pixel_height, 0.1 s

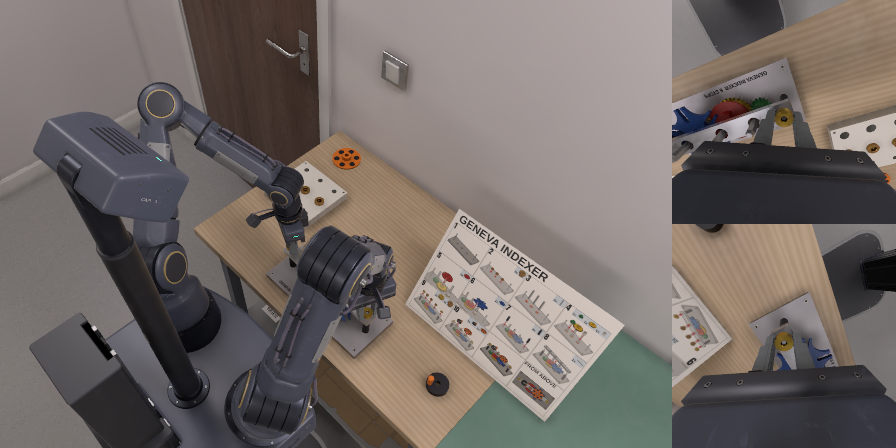R 78 1183 660, 0 100 0, -93 0 -37, 25. L -110 1183 854, 0 100 0, -33 0 94, 25. Base. Camera 1292, 0 79 61, 100 0 0

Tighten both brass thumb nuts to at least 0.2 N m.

R366310110500533500515 L290244108500534500515 B500500500
